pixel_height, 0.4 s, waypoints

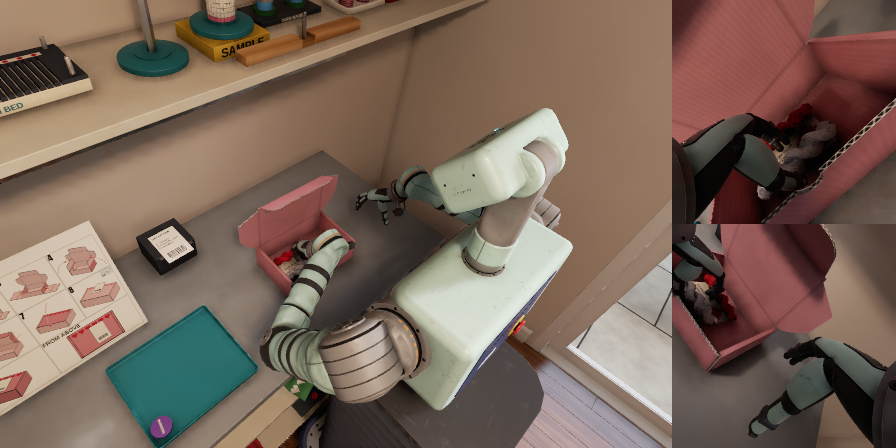R 202 885 870, 0 100 0, -82 0 58, 81, tips 13 -11 103, 18 89 104, 3 90 105. L 15 980 747, 0 100 0, 68 0 -73, 43, tips 13 -12 105, 18 -67 105, 3 -67 106. Base. Camera 1017, 8 73 68, 99 -10 0

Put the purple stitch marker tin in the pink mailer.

R371213132500500500500t500500500i500501500m500499500 L305247114500501500500t500500500i500500500m500500500 B500500500
